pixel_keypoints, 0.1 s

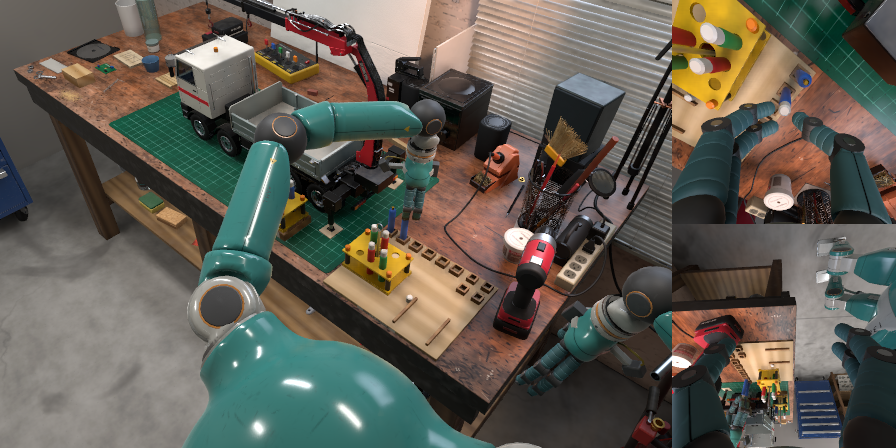R 339 213 860, -25 53 81, -67 51 -54, 110, tips 0 -64 146, 12 63 147, -12 63 147. L 168 -32 1208, -4 75 66, 13 -65 75, 16, tips 0 18 146, 12 -18 147, -12 -13 146. Base. Camera 1735, 0 -73 -69

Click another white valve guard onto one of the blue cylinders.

R757655500728658501689739498t500500500i500500500m500500500 L581412500574469502573486498t500501499i500500500m500496501 B500500500
